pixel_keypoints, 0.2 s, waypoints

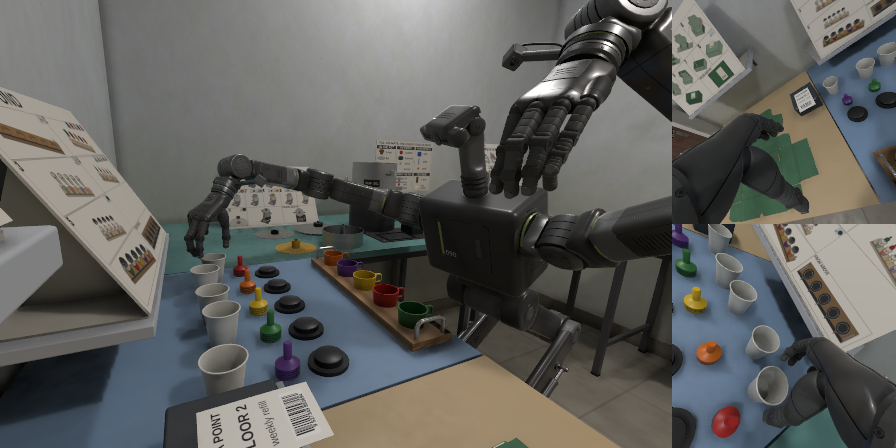R -312 59 795, -4 98 21, -42 18 -89, 76, tips 15 1 125, 24 92 125, 7 92 125, -10 40 66, -22 40 59. L 226 -48 369, -4 98 22, 82 -9 56, 96, tips 15 12 123, 21 -106 124, 4 -106 125, -13 -107 122, -28 -104 102. Base. Camera 327, 3 -98 -21

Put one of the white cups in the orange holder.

R375479507390541502363556512t500503500i500495500m500495500r500501500l500500499 L709273500 B500500500
